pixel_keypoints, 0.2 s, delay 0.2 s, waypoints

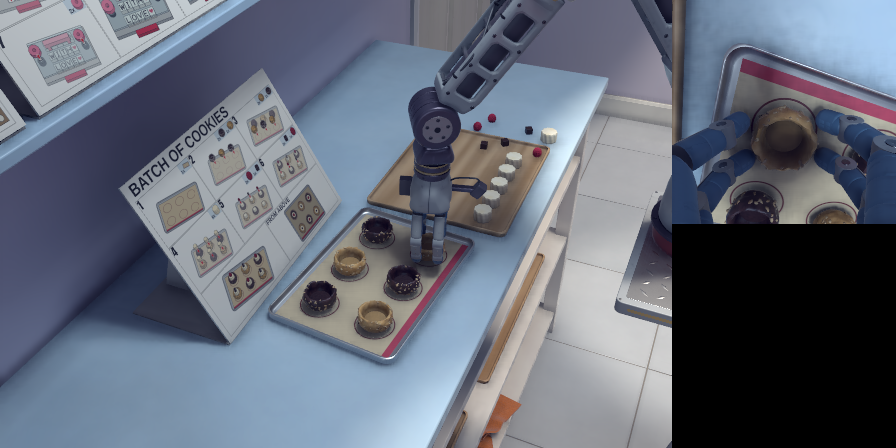R 164 33 1360, 4 80 60, -18 60 -78, 54, tips 18 -35 146, 18 34 147, -18 35 147, -18 -34 146. Camera 1743, -5 -80 -60

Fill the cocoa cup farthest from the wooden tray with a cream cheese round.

R594436495593500497589541494t500501500i500499500m500499500r500501500
